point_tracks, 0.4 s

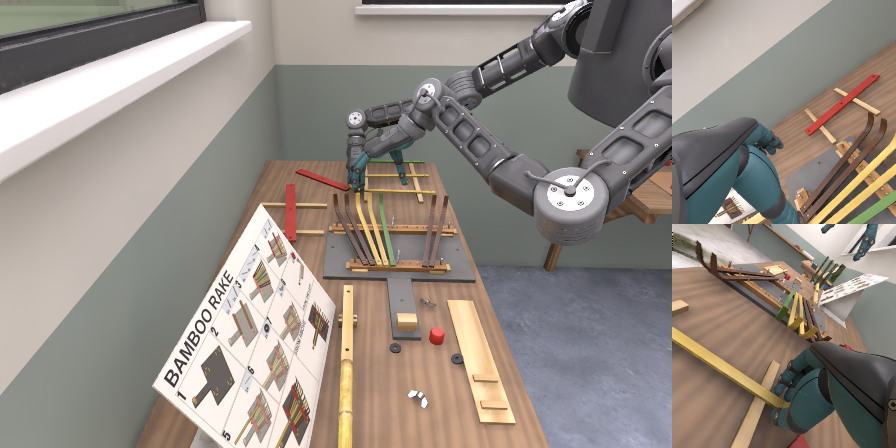R 79 -126 1387, 0 85 53, -8 53 -84, 16, tips 15 31 124, 24 62 125, 6 62 125, -10 40 66. L 105 -104 967, 0 84 53, 100 2 -3, 96, tips 15 12 123, 21 -106 124, 4 -106 125, -13 -107 122. Base. Camera 650, 0 -84 -54
0: (359.1, 153.6, 1.323)
1: (358.2, 184.0, 1.402)
2: (357.9, 188.7, 1.372)
3: (0.015, 0.031, 0.124)
4: (0.024, 0.062, 0.125)
5: (0.006, 0.062, 0.125)
6: (-0.010, 0.040, 0.066)
10: (381.7, 131.2, 0.903)
11: (403.0, 179.8, 0.966)
12: (354.5, 179.2, 0.969)
13: (0.015, 0.012, 0.123)
14: (0.021, -0.106, 0.124)
15: (0.004, -0.106, 0.125)
16: (-0.013, -0.107, 0.122)
base: (0.000, 0.000, 0.000)

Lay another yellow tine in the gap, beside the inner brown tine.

0: (359.2, 154.5, 1.324)
1: (358.4, 185.7, 1.397)
2: (358.2, 188.4, 1.380)
3: (0.016, 0.040, 0.123)
4: (0.023, 0.058, 0.124)
5: (0.006, 0.057, 0.125)
6: (-0.010, 0.040, 0.065)
10: (381.8, 131.1, 0.903)
11: (403.0, 179.8, 0.966)
12: (354.6, 179.2, 0.969)
